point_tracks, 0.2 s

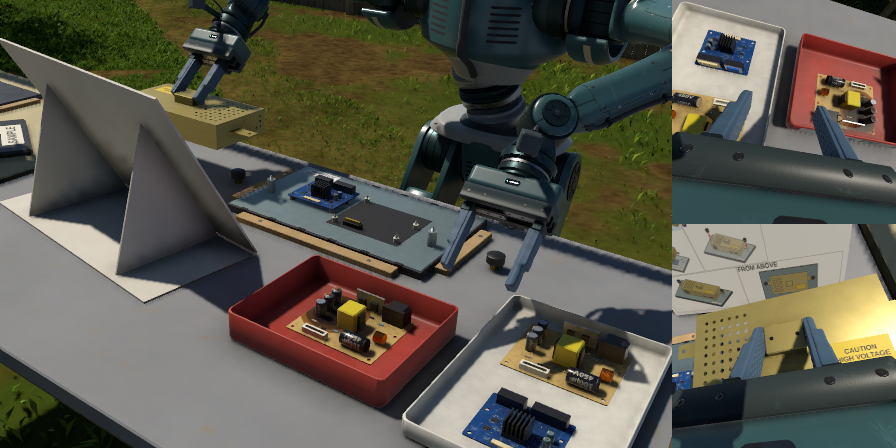R -256 -228 1282, -46 84 -27, -81 -28 51, 43. L 169 52 858, -45 85 -27, -82 -27 50, 71. Base. Camera 520, 3 -90 -44
0: (222.9, 38.7, 1.314)
1: (201.3, 95.6, 1.266)
2: (175.5, 88.7, 1.298)
10: (519.0, 181.9, 0.891)
11: (445.0, 256.5, 0.881)
12: (516.6, 280.0, 0.835)
base: (0.000, 0.000, 0.000)

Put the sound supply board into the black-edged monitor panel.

0: (223.1, 38.3, 1.314)
1: (199.5, 94.6, 1.268)
2: (177.7, 88.8, 1.295)
10: (564.9, 186.9, 0.883)
11: (489.6, 261.7, 0.874)
12: (567.3, 286.7, 0.827)
